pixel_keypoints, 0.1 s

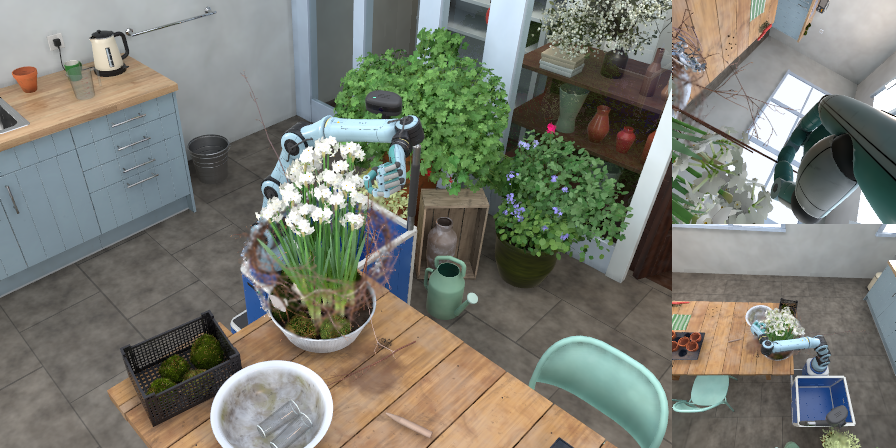R 88 -98 1738, -87 44 -24, 48 59 -66, 0, tips 21 46 128, 23 61 130, 8 53 75, -12 51 67, -26 50 60. Camera 2360, 0 -79 -61

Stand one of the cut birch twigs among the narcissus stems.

R565425503528447504531453504t504520488i504483487m500500500r500500500l500500500
